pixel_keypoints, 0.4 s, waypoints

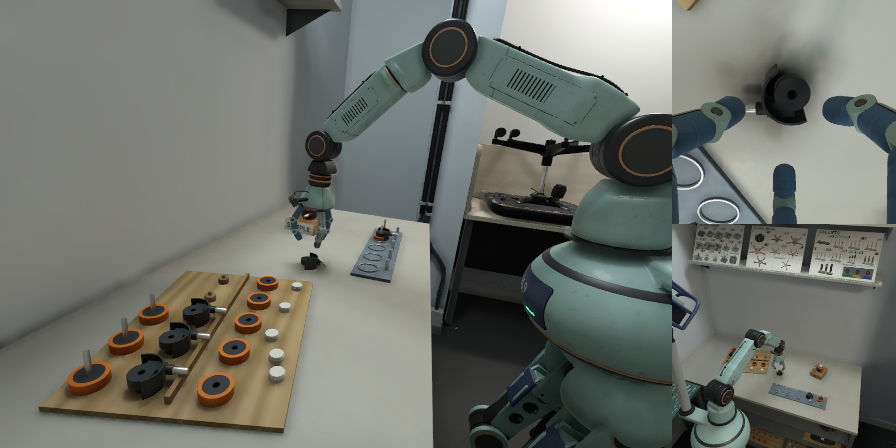R -63 38 913, -13 95 29, -35 -32 88, 60, tips 0 -38 147, 33 19 147, -33 19 146. Base. Camera 391, 9 -95 -29

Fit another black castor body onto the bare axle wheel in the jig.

R476488522477557525470542516i500500500m500500500
